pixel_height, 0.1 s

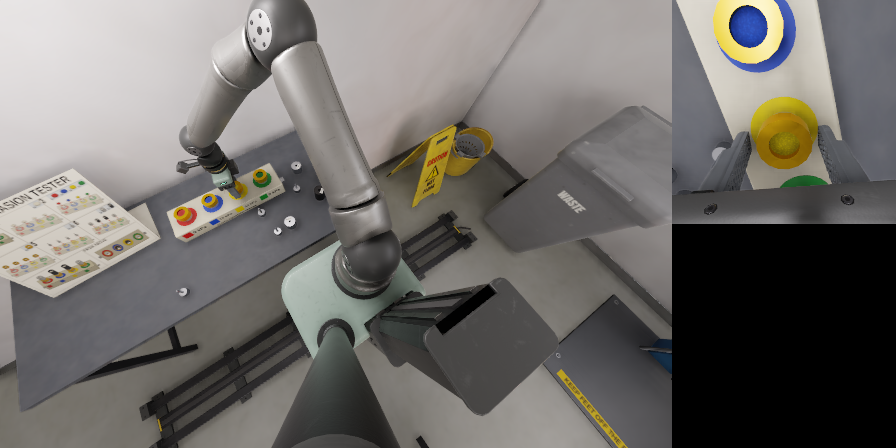R -348 667 402, 0 100 0, -37 0 93, 60. Base. Camera 753, 0 93 37, 100 0 0

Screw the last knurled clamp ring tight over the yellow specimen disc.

R234186086500459500500 B500500500
